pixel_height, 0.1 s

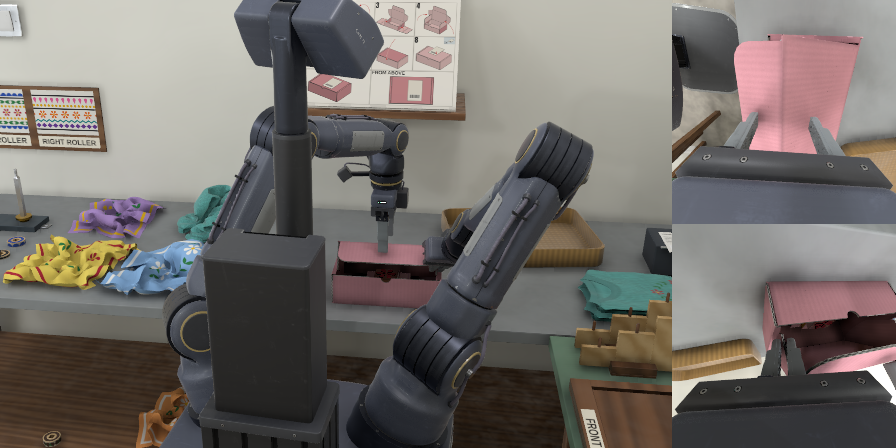R 209 706 1432, -20 67 72, -98 -15 -13, 8. L 100 649 1451, 1 100 3, 20 -3 98, 70. Base. Camera 801, 0 39 92, 100 1 0

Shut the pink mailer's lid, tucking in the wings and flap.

R436265093500500500512 L384240147498495501500 B500500500
